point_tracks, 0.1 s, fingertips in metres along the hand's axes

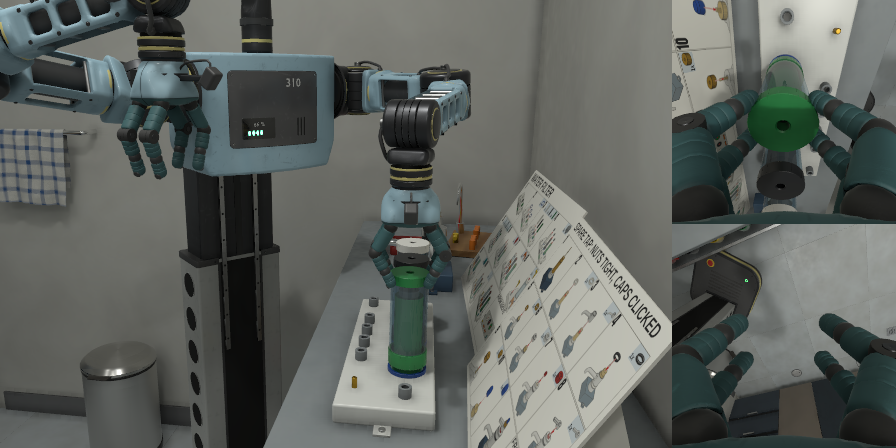R -226 -82 794, -1 97 25, -46 22 -86, 56, tips 19 -36 131, 19 36 131, -19 36 131, -19 -36 131. L 108 76 862, 2 97 25, -99 -2 13, 38, tips 19 26 130, 19 -27 130, -19 -28 131, -19 28 130. Base. Camera 464, 0 -97 -24
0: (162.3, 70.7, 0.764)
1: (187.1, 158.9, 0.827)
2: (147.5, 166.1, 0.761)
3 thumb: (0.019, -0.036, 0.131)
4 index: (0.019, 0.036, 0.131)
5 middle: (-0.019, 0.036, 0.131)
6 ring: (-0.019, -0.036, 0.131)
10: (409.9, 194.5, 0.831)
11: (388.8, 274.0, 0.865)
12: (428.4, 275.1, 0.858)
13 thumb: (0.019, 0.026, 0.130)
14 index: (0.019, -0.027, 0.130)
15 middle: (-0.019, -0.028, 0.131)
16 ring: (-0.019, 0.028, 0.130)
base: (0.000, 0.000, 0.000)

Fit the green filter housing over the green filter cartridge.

0: (161.4, 70.7, 0.764)
1: (186.6, 158.9, 0.827)
2: (146.5, 166.3, 0.760)
4 index: (0.019, 0.037, 0.131)
6 ring: (-0.019, -0.037, 0.131)
10: (407.2, 195.4, 0.833)
11: (394.0, 272.8, 0.875)
12: (418.7, 278.6, 0.848)
13 thumb: (0.018, -0.001, 0.120)
14 index: (0.021, 0.016, 0.106)
15 middle: (-0.016, 0.015, 0.107)
16 ring: (-0.016, -0.014, 0.108)
